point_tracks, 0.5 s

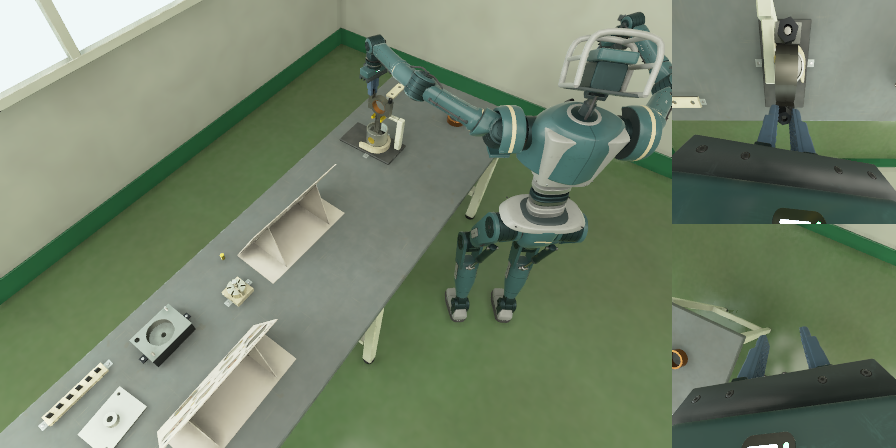R 1134 -720 1842, 1 24 97, 100 1 -1, 44. L 152 -554 1789, 2 59 81, -76 53 -37, 17. Base. Camera 1409, -1 -59 -81
0: (617.3, 36.4, 1.726)
1: (592.2, 55.0, 1.842)
2: (607.2, 55.1, 1.842)
10: (373.0, 64.2, 1.692)
11: (368.4, 91.7, 1.782)
12: (374.8, 88.0, 1.795)
base: (0.000, 0.000, 0.000)

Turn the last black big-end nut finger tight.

0: (617.4, 36.4, 1.726)
1: (592.3, 55.0, 1.843)
2: (607.3, 55.1, 1.842)
10: (373.4, 64.4, 1.691)
11: (368.0, 92.5, 1.779)
12: (376.0, 87.6, 1.797)
